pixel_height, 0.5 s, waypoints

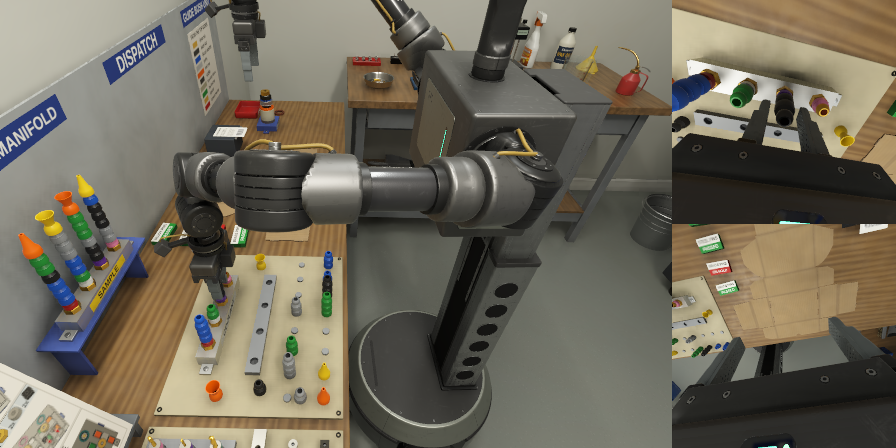R -215 331 1015, 0 100 0, -4 0 100, 110. L -242 640 535, 0 100 0, 2 0 100, 36. Base. Camera 726, 1 65 76, 100 -2 0

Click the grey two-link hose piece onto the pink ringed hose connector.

R251067395 L293285095500500500503 B500500500
